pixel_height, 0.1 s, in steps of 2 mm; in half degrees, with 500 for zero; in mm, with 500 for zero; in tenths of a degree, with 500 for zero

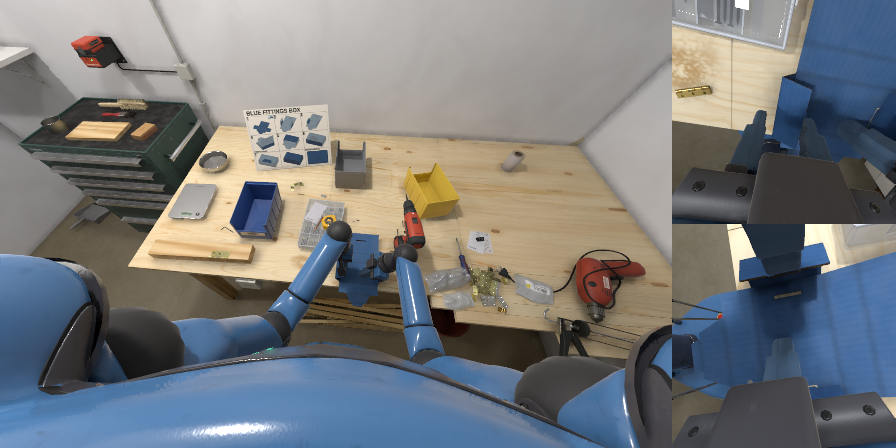R 107 844 327, -52 85 5, 10 0 99, 0. L 10 798 351, 0 100 0, 99 0 -11, 39. Base. Camera 1684, 0 83 55, 100 0 0

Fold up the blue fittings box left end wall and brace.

R362273415500500500500 L338262443500500500500 B500500500
